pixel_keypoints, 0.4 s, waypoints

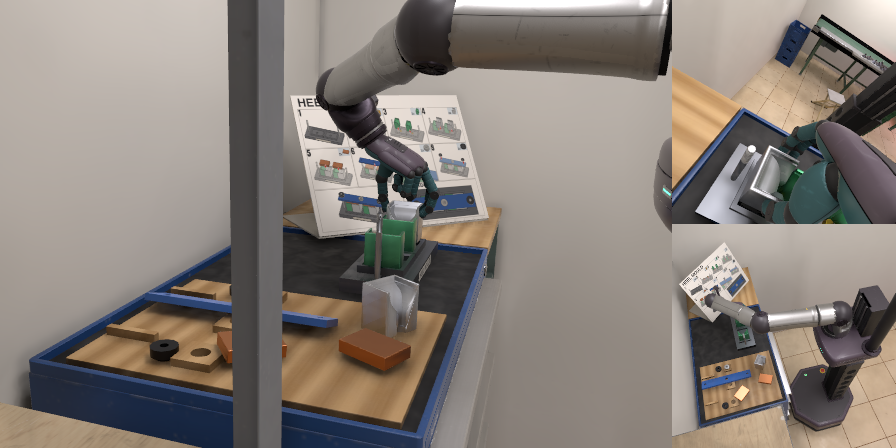R 123 -30 1163, 3 92 40, 95 10 -30, 52, tips 16 13 124, 24 80 125, 6 80 125, -10 43 56, -22 42 51. Base. Camera 357, 3 -97 -25

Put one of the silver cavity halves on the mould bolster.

R567375504551471498582476501t503534491i498483497m499483496r500500500l501499501
